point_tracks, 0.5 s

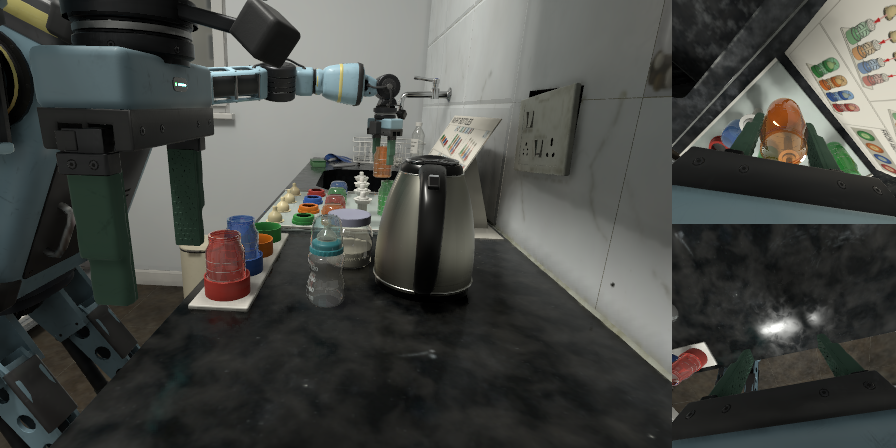R -119 18 272, -3 96 29, -7 28 -96, 89. L 142 -194 1226, -1 96 28, 53 24 -81, 54. Base. Camera 276, 3 -96 -27
0: (137.0, 58.5, 0.238)
1: (190.7, 226.8, 0.324)
2: (108.5, 285.4, 0.220)
10: (383.9, 117.8, 1.193)
11: (390.0, 160.2, 1.196)
12: (374.5, 157.4, 1.256)
base: (0.000, 0.000, 0.000)

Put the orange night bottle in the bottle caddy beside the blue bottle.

0: (137.1, 59.7, 0.238)
1: (190.5, 227.6, 0.325)
2: (108.4, 286.5, 0.220)
10: (369.4, 107.9, 1.099)
11: (374.8, 153.8, 1.106)
12: (360.9, 151.5, 1.158)
